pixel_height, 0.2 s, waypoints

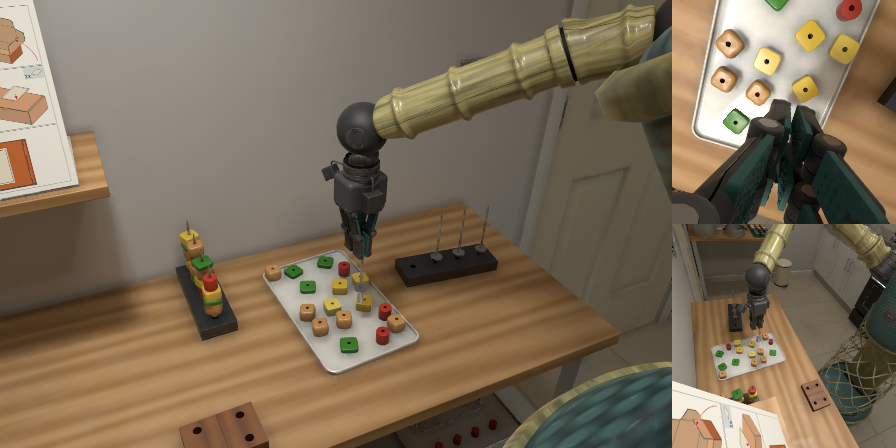R 46 634 889, -1 100 0, 86 1 50, 4. Base. Camera 814, 0 55 83, 100 -1 0

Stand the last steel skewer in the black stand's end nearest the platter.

R374231178500500499496 B500500500
